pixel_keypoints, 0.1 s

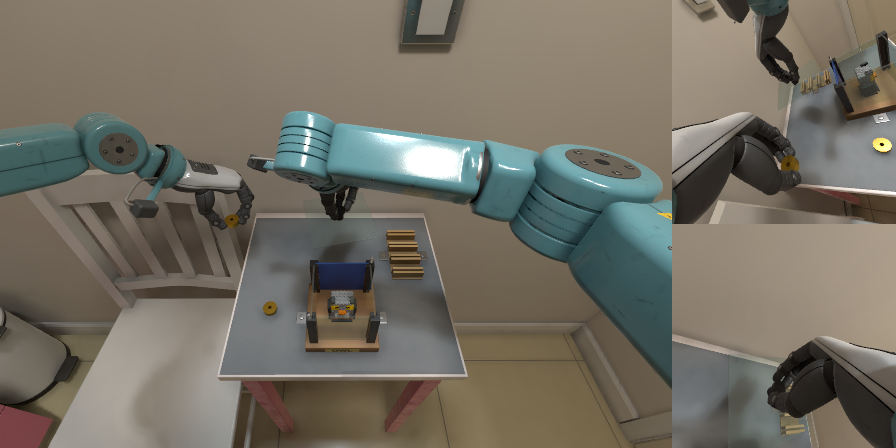R 6 -29 561, 0 66 75, 51 -64 57, 14, tips 15 31 124, 24 60 125, 6 61 125. L -194 -10 565, 0 67 74, -82 43 -38, 20, tips 14 -28 125, 24 -62 125, 7 -63 125. Base. Head 0 48. Camera 556, 0 -67 -74

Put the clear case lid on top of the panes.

R504406440501495454504483444t501510497i499495498m500495498 L376413500390495505402486495t501491498i499504499m499505498 B500500500 E501500
